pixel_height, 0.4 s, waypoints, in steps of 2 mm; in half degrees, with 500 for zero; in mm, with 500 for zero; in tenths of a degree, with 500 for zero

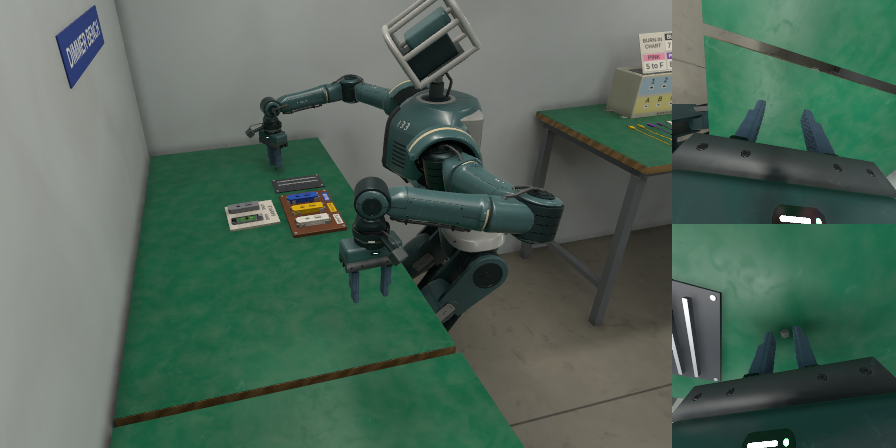R -239 730 1711, -1 100 1, -69 -1 73, 25. L 52 619 797, 0 100 0, -95 0 -30, 50. Base. Camera 1560, -1 50 87, 100 2 0

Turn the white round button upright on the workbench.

R274166408500500500497 L369291471500500500500
